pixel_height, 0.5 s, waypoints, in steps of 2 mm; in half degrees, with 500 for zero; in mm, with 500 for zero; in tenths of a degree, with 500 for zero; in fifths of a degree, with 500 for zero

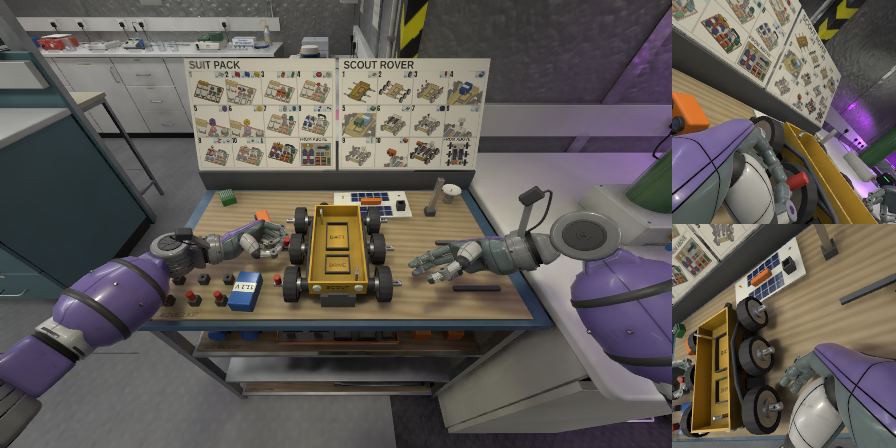R 164 378 256, -90 32 -30, 2 70 71, 76, tips 15 1 124, 24 92 125, 6 92 126, -10 41 66. L -106 415 348, 94 22 -27, -27 -4 -96, 0, tips 18 -38 104, 19 -52 105, 6 -45 63, -10 -43 56. Base. Head 0 45. Camera 1324, 0 70 71, 100 0 0

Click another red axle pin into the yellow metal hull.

R424271473500500500501t500500500i500500500m500500500r500500500 L287245455t500495503i500501503m500501511r500503510 B500500500
